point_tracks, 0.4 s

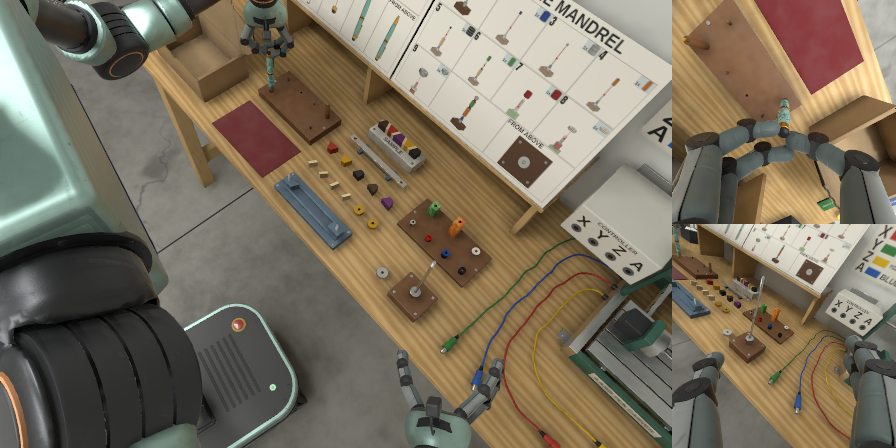R 178 224 717, 32 -61 72, 92 2 -40, 126, tips 0 -75 146, 12 74 147, -12 74 147. L -157 -400 1060, -6 41 91, -100 3 -9, 0, tips 0 10 131, 12 -12 132, -12 3 127. Base. Camera 927, 4 -44 -90
0: (435.0, 436.3, 0.631)
1: (402.3, 357.9, 0.746)
2: (496.2, 370.9, 0.688)
3: (0.000, -0.075, 0.146)
4: (0.012, 0.074, 0.147)
5: (-0.012, 0.074, 0.147)
10: (263.9, 8.9, 0.951)
11: (263.6, 52.0, 1.059)
12: (272.2, 52.0, 1.061)
13: (0.000, 0.010, 0.131)
14: (0.012, -0.012, 0.132)
15: (-0.012, 0.003, 0.127)
base: (0.000, 0.000, 0.000)

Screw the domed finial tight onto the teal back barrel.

0: (435.0, 436.2, 0.631)
1: (402.4, 357.8, 0.746)
2: (496.3, 370.8, 0.688)
10: (261.6, 9.2, 0.950)
11: (263.0, 54.9, 1.055)
12: (268.4, 49.9, 1.063)
13: (0.000, -0.005, 0.120)
14: (0.012, 0.007, 0.120)
15: (-0.012, 0.007, 0.123)
